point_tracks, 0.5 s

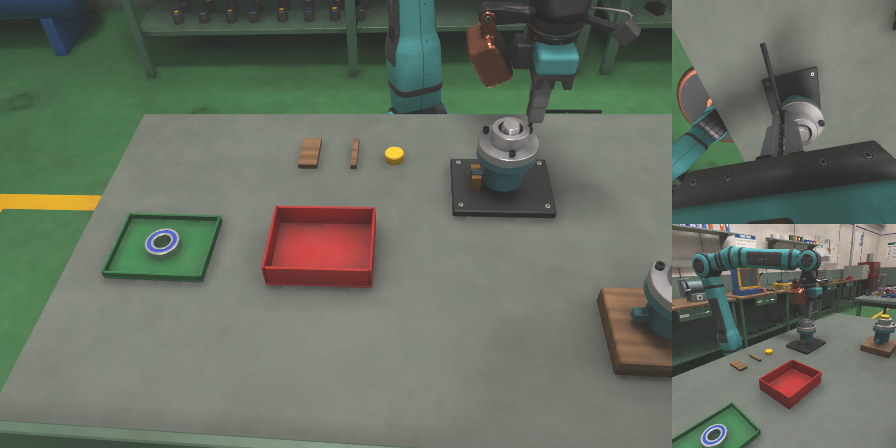R 282 -159 843, 6 68 73, -9 73 -67, 4. Camera 662, -7 -68 -73
0: (552.2, 32.4, 0.755)
1: (533.7, 104.9, 0.851)
2: (536.1, 115.3, 0.835)

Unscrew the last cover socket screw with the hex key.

0: (549.2, 30.3, 0.759)
1: (525.6, 107.1, 0.849)
2: (540.2, 109.9, 0.842)
